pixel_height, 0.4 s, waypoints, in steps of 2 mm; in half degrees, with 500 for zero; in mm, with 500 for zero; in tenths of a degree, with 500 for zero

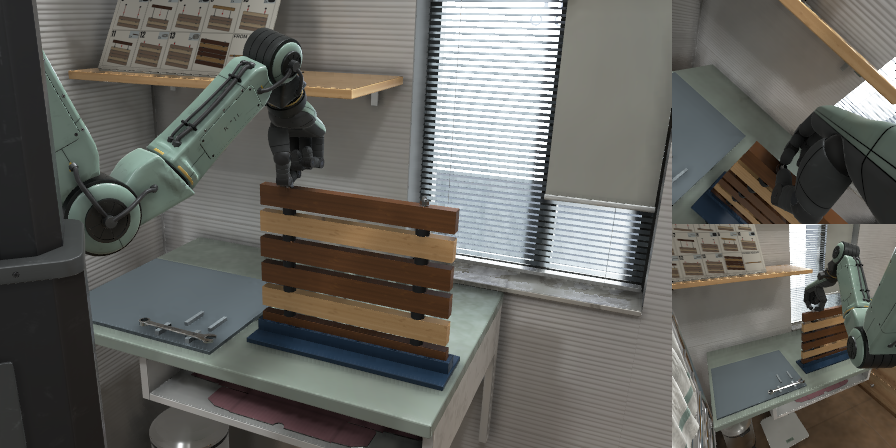R -76 301 1124, 0 100 0, 29 0 96, 1, tips 21 40 129, 25 67 132, 8 53 85, -13 50 76. Base. Camera 1342, 0 31 95, 100 -1 0

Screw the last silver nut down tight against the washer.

R290184521500500500505t499497500i502504499m500500500r500500500 B500500500
